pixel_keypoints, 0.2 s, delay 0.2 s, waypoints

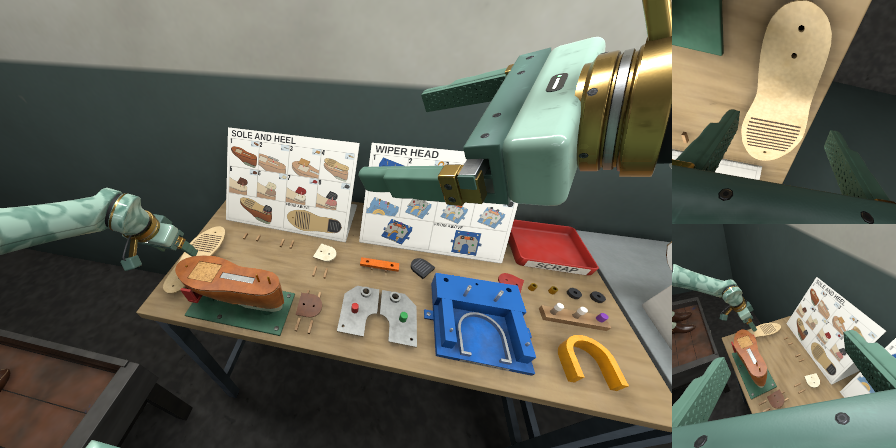R 67 -81 246, -68 -14 72, 56 -73 39, 110. L -425 68 718, 5 45 89, -98 -15 13, 83. Base. Head 11 44. Camera 1429, 0 -72 -69

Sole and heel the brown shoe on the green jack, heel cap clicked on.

R746338501 L311508503325533503359542502 B500500500
